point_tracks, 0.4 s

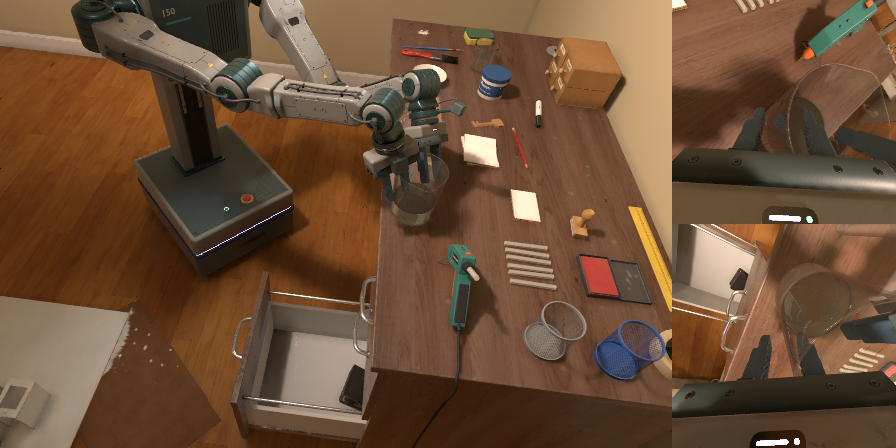R 140 -74 1049, 22 72 65, 89 -42 16, 30. L 225 -113 1091, 16 97 20, -68 25 -68, 44. Camera 1583, 7 -63 -77
0: (388.9, 146.5, 0.970)
1: (387.1, 194.8, 1.045)
2: (406.1, 185.9, 1.053)
10: (424.3, 123.8, 1.066)
11: (422.8, 177.6, 1.069)
12: (437.4, 172.6, 1.113)

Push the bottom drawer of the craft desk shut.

0: (389.6, 142.4, 0.961)
1: (387.7, 191.4, 1.036)
2: (406.9, 182.4, 1.044)
10: (425.5, 119.6, 1.058)
11: (425.3, 173.4, 1.064)
12: (437.5, 169.4, 1.100)
